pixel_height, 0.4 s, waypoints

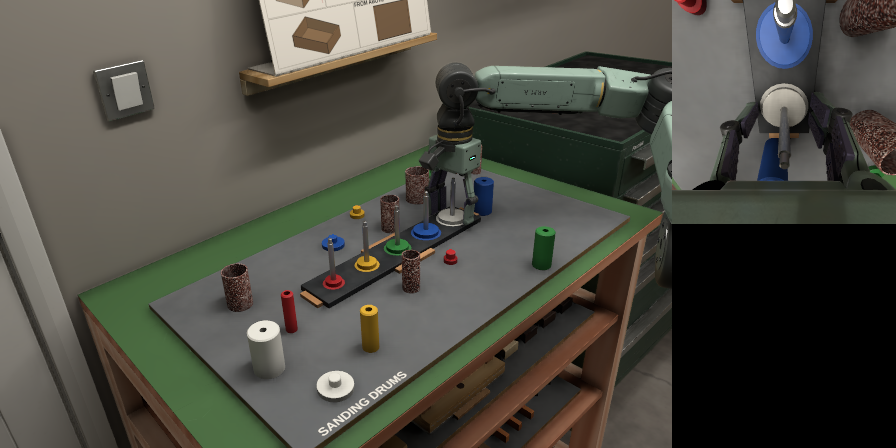R 190 536 1005, 0 100 0, -65 0 76, 65. Base. Camera 579, -4 48 88, 100 7 0

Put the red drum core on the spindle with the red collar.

R452200060500500500500 B500500500
